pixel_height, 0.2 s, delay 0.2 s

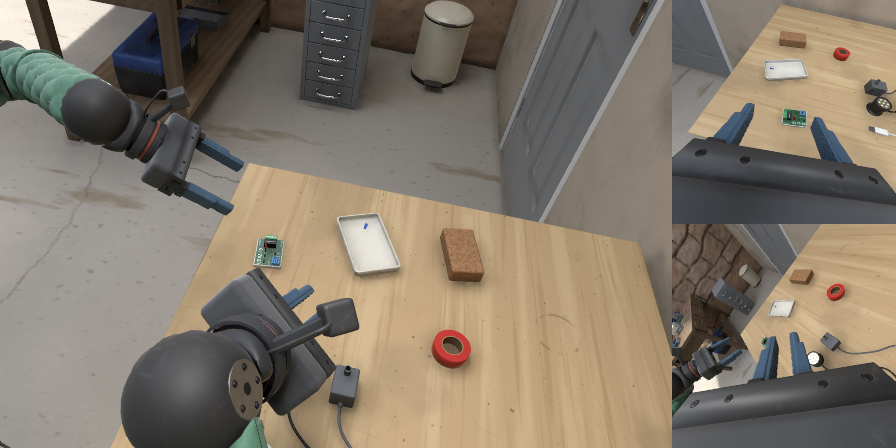R 21 449 320, 37 53 76, 67 41 -62, 17. L -105 564 619, 83 56 2, -5 11 -99, 80. Camera 686, 8 71 70, 99 -11 0

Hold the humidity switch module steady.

R309306236 L247224067489497498500
